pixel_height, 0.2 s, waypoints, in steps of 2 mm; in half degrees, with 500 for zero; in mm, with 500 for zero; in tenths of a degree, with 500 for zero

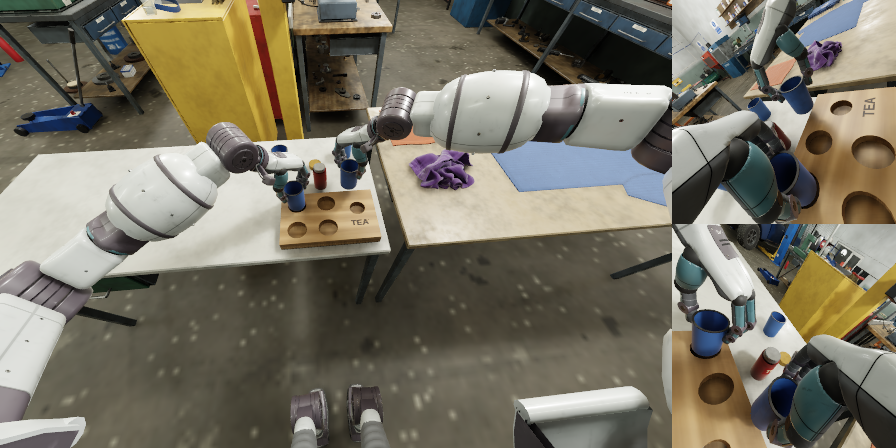R 46 511 557, 0 100 0, -69 0 73, 55, tips 21 18 153, 30 95 154, 5 91 155. L -136 538 483, 0 100 0, -62 0 -79, 54, tips 21 -19 153, 30 -95 155, 6 -92 154. Base. Camera 1445, 0 84 55, 100 0 0

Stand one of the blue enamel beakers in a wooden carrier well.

R349167467500500500485t500513499i500492499m500495499 L293192448500500500485t500488499i500508499m500504499 B500500500
